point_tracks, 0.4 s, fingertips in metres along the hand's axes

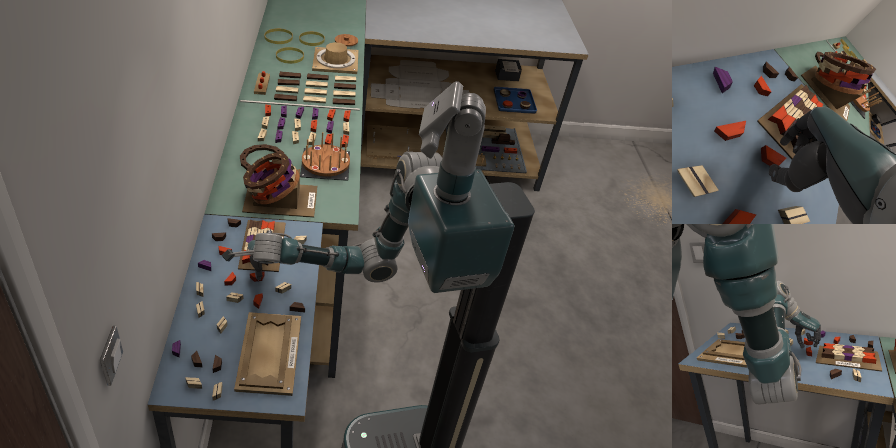R -228 132 1916, -6 71 70, -24 -69 68, 19, tips 15 23 124, 15 70 125, 6 44 74, -10 40 66, -22 39 60. Base. Camera 1433, 5 -74 -67
0: (255.1, 239.7, 1.833)
1: (257.3, 273.6, 1.903)
2: (255.1, 263.7, 1.930)
3 thumb: (0.015, 0.023, 0.124)
4 index: (0.015, 0.070, 0.125)
5 middle: (0.006, 0.044, 0.074)
6 ring: (-0.010, 0.040, 0.066)
7 little: (-0.022, 0.039, 0.060)
base: (0.000, 0.000, 0.000)

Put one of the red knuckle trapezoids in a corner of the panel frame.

0: (255.7, 240.5, 1.835)
1: (257.8, 274.2, 1.906)
2: (255.7, 264.5, 1.932)
3 thumb: (0.015, 0.025, 0.124)
4 index: (0.015, 0.069, 0.125)
7 little: (-0.021, 0.040, 0.060)
